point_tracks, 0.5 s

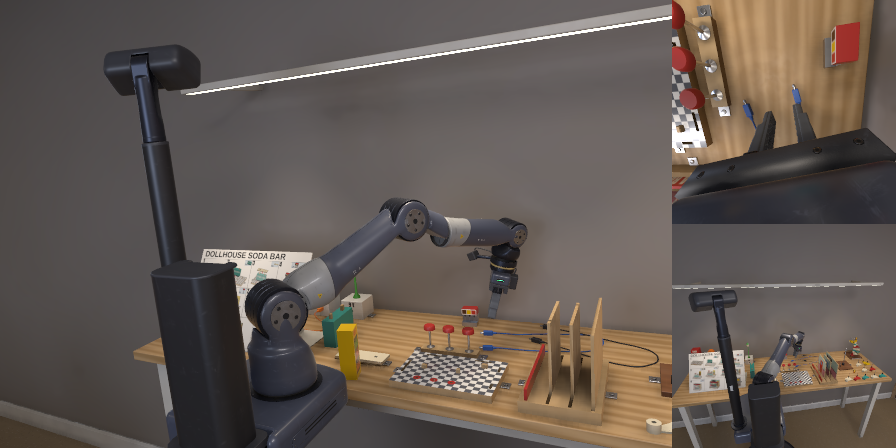R 428 238 1478, -14 96 24, 29 -19 94, 28. Base. Camera 618, -10 -98 -18
0: (500.7, 268.8, 1.449)
1: (491.3, 313.1, 1.455)
2: (491.6, 307.1, 1.500)
base: (0.000, 0.000, 0.000)

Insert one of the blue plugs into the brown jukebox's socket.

0: (501.3, 268.5, 1.474)
1: (492.3, 312.1, 1.481)
2: (492.5, 306.1, 1.526)
